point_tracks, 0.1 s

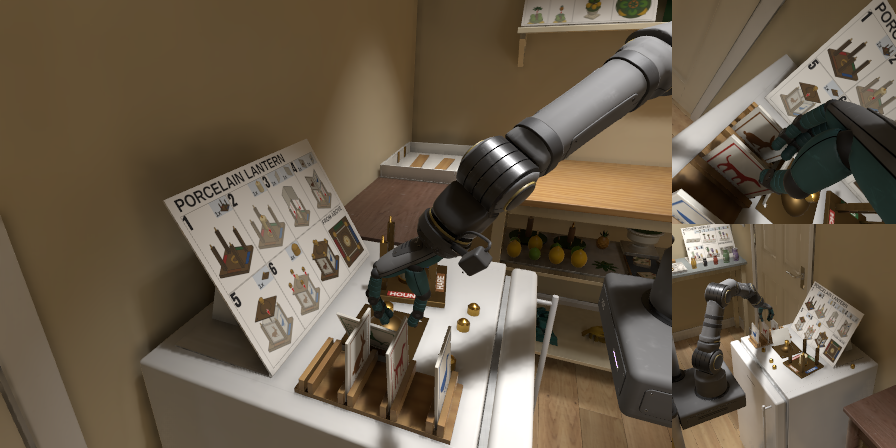R 81 119 538, 8 92 37, -91 -8 40, 22, tips 13 22 104, 18 57 105, 3 56 105. Base. Camera 459, -3 -92 -40
0: (395.3, 229.7, 0.494)
1: (414.0, 318.2, 0.530)
2: (382.5, 312.8, 0.547)
3: (0.013, 0.022, 0.104)
4: (0.018, 0.057, 0.105)
5: (0.003, 0.056, 0.105)
base: (0.000, 0.000, 0.000)

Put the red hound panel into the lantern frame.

0: (394.9, 231.1, 0.492)
1: (413.7, 320.2, 0.528)
2: (382.1, 314.5, 0.545)
3: (0.013, 0.022, 0.105)
4: (0.018, 0.057, 0.106)
